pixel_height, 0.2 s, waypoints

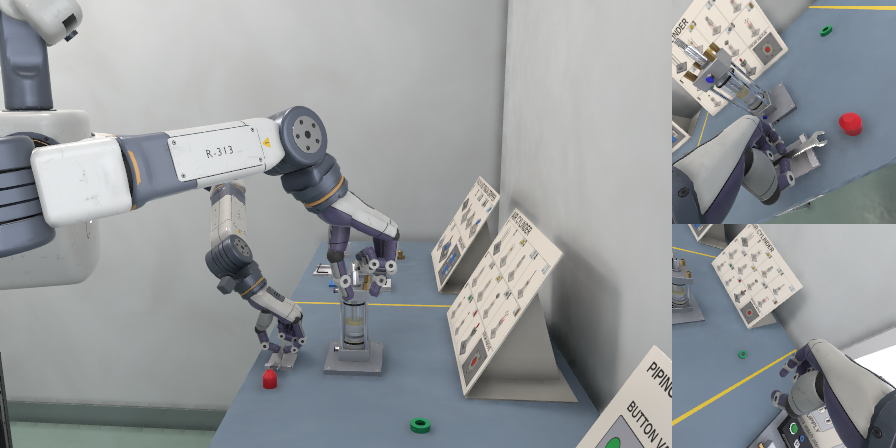R 31 244 764, 0 100 0, 91 0 42, 12, tips 15 28 124, 16 66 126, 7 44 74, -10 40 66, -22 39 60. L -112 501 1144, 0 100 0, -100 0 7, 0, tips 17 -35 106, 19 -56 108, 7 -44 64, -10 -42 57, -22 -41 52. Base. Camera 517, 0 20 98, 100 1 0

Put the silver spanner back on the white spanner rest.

R361287273500500500499t500500500i500500500m500499500r500500500l500500500 L282356008500500500501t500497498i500503499m500500501r500500500l501501501 B500500500
